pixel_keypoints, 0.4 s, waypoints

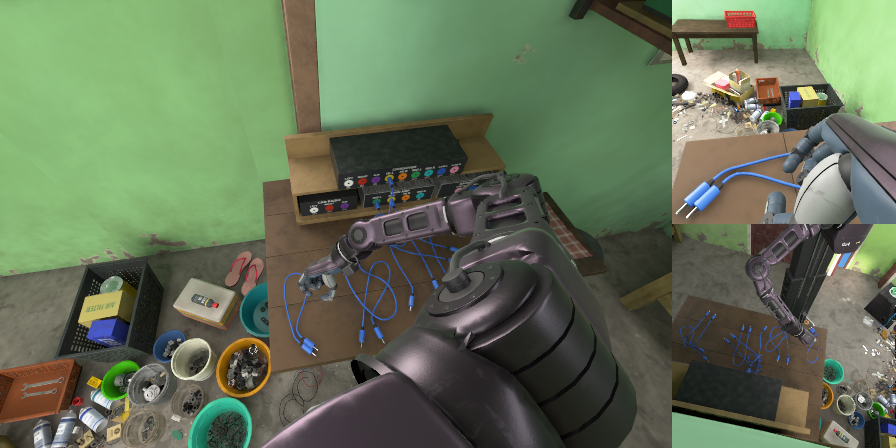R -45 173 697, -8 94 34, -93 -19 30, 11, tips 14 23 91, 14 56 92, 6 37 62, -8 34 56, -18 33 50. Base. Head -41 54. Camera 744, 0 -59 -81

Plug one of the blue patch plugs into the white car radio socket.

R455564483476629498460635480t500500500i500500499m500500501r500500499l500500500 B500500500 E500500
